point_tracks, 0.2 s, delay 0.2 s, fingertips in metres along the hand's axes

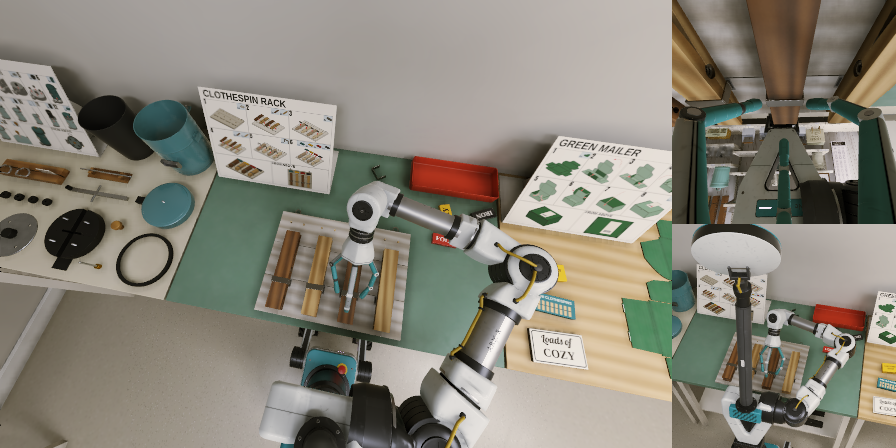R 36 209 712, -12 87 48, 76 39 -52, 68, tips 0 -41 199, 35 21 199, -35 20 199. Base. Camera 1633, 0 -36 -93
0: (354.3, 263.2, 0.654)
1: (335.8, 288.5, 0.734)
2: (360.3, 305.4, 0.689)
3 thumb: (0.000, -0.041, 0.199)
4 index: (0.035, 0.021, 0.199)
5 middle: (-0.035, 0.020, 0.199)
base: (0.000, 0.000, 0.000)

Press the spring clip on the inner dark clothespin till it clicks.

0: (354.2, 267.2, 0.627)
1: (336.0, 287.0, 0.721)
2: (360.5, 305.9, 0.680)
3 thumb: (0.000, -0.041, 0.200)
4 index: (0.036, 0.021, 0.199)
5 middle: (-0.035, 0.020, 0.200)
